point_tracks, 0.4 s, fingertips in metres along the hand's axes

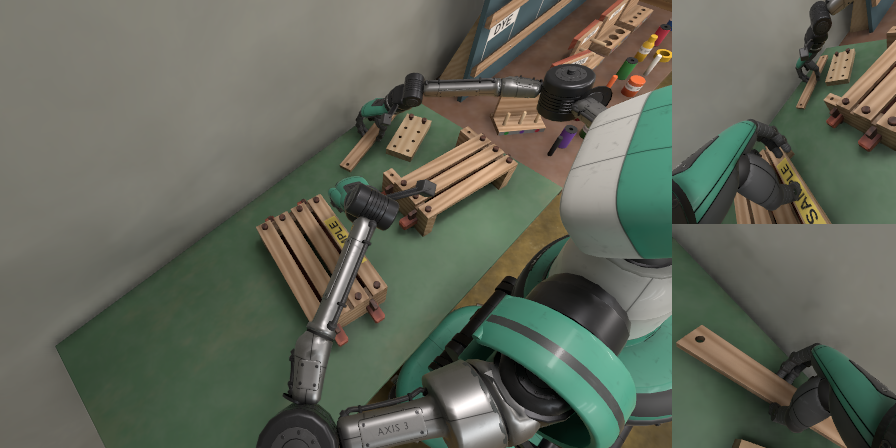R 106 -271 1103, 4 51 86, -83 -46 32, 33, tips 15 22 124, 24 70 126, 6 70 125, -10 41 58, -21 39 53. L 49 -23 770, 6 48 87, 30 83 -48, 42, tips 15 -18 125, 24 -75 125, 6 -75 126, -10 -40 66, -21 -39 60. Base. Camera 828, -6 -52 -85
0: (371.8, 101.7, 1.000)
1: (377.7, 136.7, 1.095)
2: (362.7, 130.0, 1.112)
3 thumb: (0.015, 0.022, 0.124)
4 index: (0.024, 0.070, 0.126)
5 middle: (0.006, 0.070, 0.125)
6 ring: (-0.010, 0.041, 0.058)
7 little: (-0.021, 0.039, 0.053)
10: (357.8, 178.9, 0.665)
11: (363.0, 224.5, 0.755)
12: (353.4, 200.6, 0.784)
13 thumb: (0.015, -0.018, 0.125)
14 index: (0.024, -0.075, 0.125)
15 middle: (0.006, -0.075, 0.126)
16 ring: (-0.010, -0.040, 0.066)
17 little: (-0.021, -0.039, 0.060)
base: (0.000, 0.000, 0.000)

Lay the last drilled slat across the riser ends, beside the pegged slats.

0: (378.3, 91.6, 0.955)
1: (381.5, 128.2, 1.052)
2: (370.3, 122.9, 1.065)
3 thumb: (0.016, 0.037, 0.121)
4 index: (0.023, 0.063, 0.124)
5 middle: (0.007, 0.063, 0.123)
6 ring: (-0.010, 0.041, 0.057)
7 little: (-0.021, 0.040, 0.052)
10: (358.0, 179.0, 0.664)
11: (363.2, 224.7, 0.754)
12: (353.5, 200.6, 0.784)
13 thumb: (0.016, -0.018, 0.125)
15 middle: (0.006, -0.074, 0.126)
